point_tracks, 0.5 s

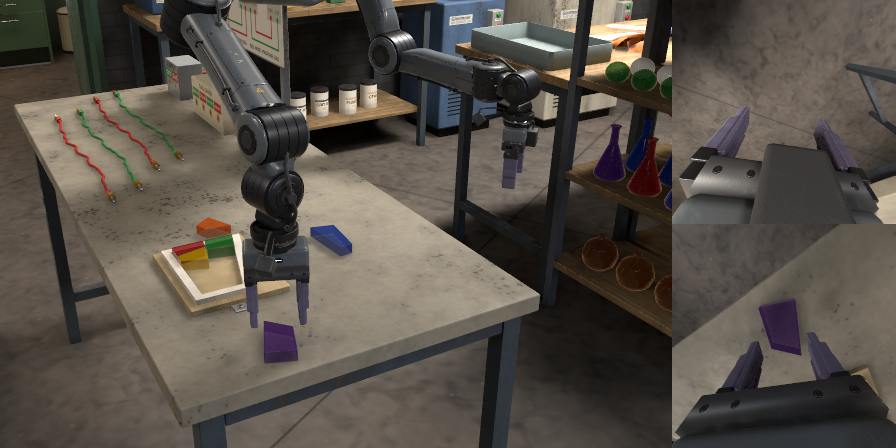R -88 139 1172, 1 90 43, -99 5 -10, 63. L 408 -113 1781, 1 90 43, -36 40 -84, 94. Base. Camera 674, -1 -90 -43
0: (274.2, 243.8, 1.120)
1: (304.5, 312.4, 1.176)
2: (250.0, 316.0, 1.167)
10: (516.3, 124.3, 1.729)
11: (507.3, 183.0, 1.733)
12: (515.6, 165.7, 1.829)
base: (0.000, 0.000, 0.000)

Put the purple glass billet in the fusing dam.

0: (274.1, 256.5, 1.129)
1: (304.8, 323.8, 1.185)
2: (250.8, 328.1, 1.176)
10: (516.3, 124.4, 1.730)
11: (507.3, 183.0, 1.733)
12: (515.5, 165.8, 1.829)
